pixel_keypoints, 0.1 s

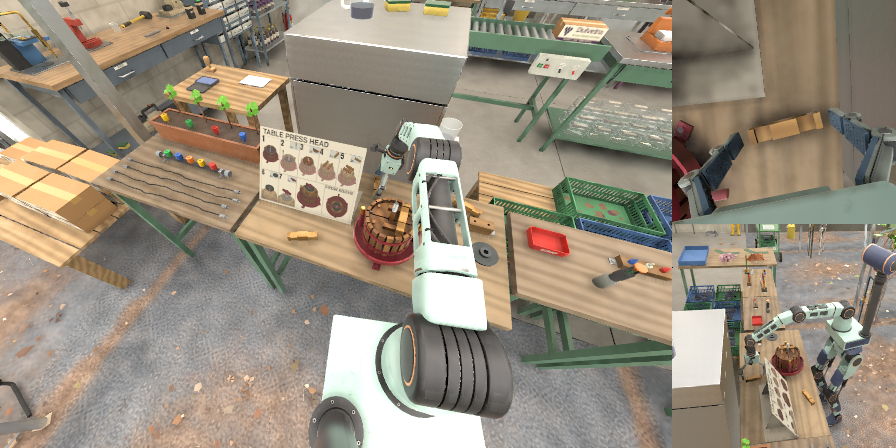R 181 -172 999, -22 52 83, 18 -81 56, 136. Base. Camera 1539, 0 -57 -82

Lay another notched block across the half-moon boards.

R550413502538462502540423501 B500500500
